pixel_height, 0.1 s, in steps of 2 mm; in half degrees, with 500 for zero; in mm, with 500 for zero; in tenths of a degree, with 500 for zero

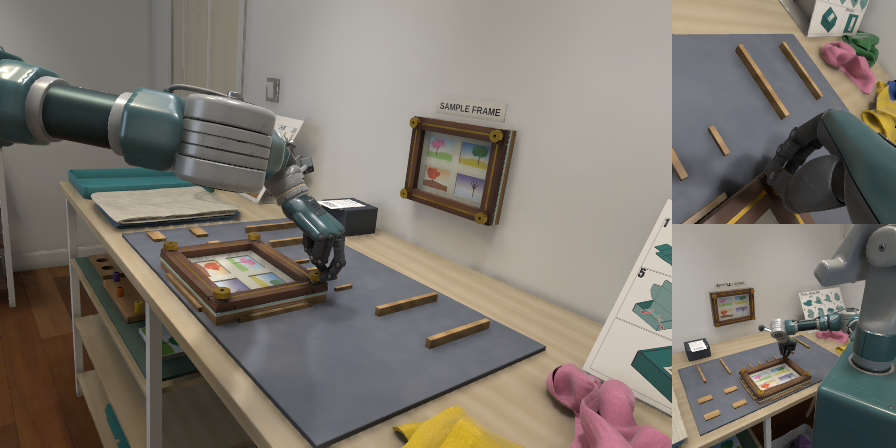R 2 324 825, 1 100 1, 90 0 -43, 0, tips 27 48 118, 22 57 124, 4 60 124, -10 43 56, -22 42 51. Base. Camera 1188, 3 27 96, 100 -10 0

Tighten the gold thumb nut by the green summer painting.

R317270432499500501501t492513495i499490496m501486494r500500500l501499501 B500500500
